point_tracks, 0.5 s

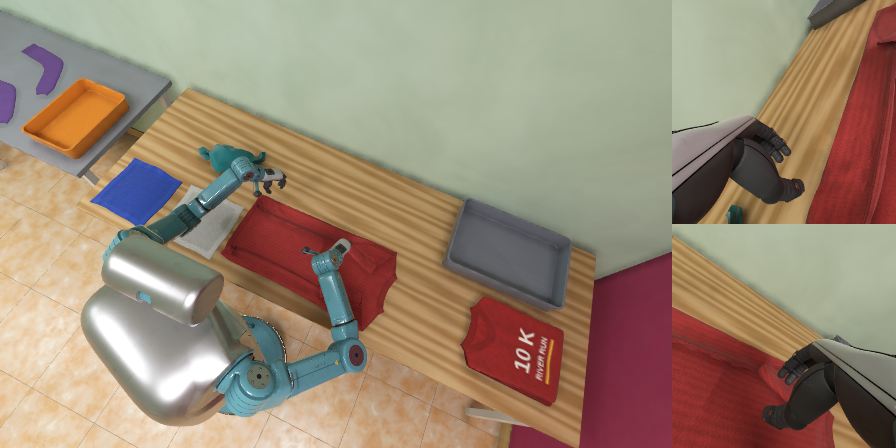R 7 113 1270, -10 36 93, 67 -66 32, 44, tips 15 17 124, 21 76 125, 4 76 125. L -250 -147 1385, -10 44 89, -80 50 -33, 37, tips 15 -21 124, 21 -73 125, 4 -73 125. Base. Camera 1296, 8 -44 -90
0: (340.4, 243.4, 1.158)
1: (331.1, 258.9, 1.259)
2: (342.5, 247.1, 1.280)
3: (0.015, 0.017, 0.124)
4: (0.021, 0.076, 0.125)
5: (0.004, 0.076, 0.125)
10: (272.2, 170.4, 1.278)
11: (268.2, 190.6, 1.375)
12: (280.2, 184.1, 1.394)
13: (0.015, -0.021, 0.124)
14: (0.021, -0.073, 0.125)
15: (0.004, -0.073, 0.125)
base: (0.000, 0.000, 0.000)

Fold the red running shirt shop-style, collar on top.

0: (356.0, 248.5, 1.171)
1: (344.8, 263.7, 1.270)
2: (358.5, 255.1, 1.289)
10: (276.3, 172.1, 1.286)
11: (273.1, 192.7, 1.383)
12: (283.7, 184.8, 1.404)
13: (0.016, -0.021, 0.125)
